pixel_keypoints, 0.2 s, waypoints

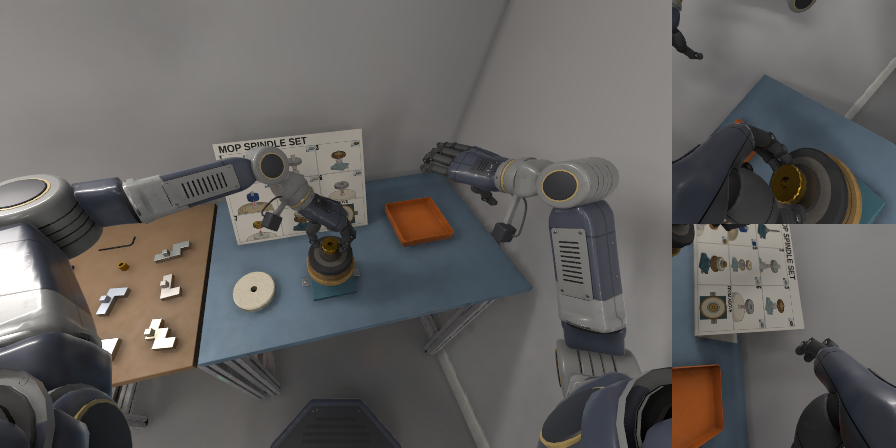R 277 -92 579, 20 7 98, -82 -53 21, 96, tips 15 -36 106, 21 130 107, 4 130 108, -13 131 104, -31 125 83. L -15 48 592, 0 66 75, -100 -6 5, 44, tips 15 -17 124, 24 -77 126, 6 -76 125, -10 -40 66, -22 -39 60. Base. Head 0 49. Camera 636, 0 -66 -75

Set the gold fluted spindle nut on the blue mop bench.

R635418500t499500500i500500500m500500500r500499500l500500500 L492476500481522514505537485t500500500i500500500m500500500r500500500l500500500 B500500500 E500500
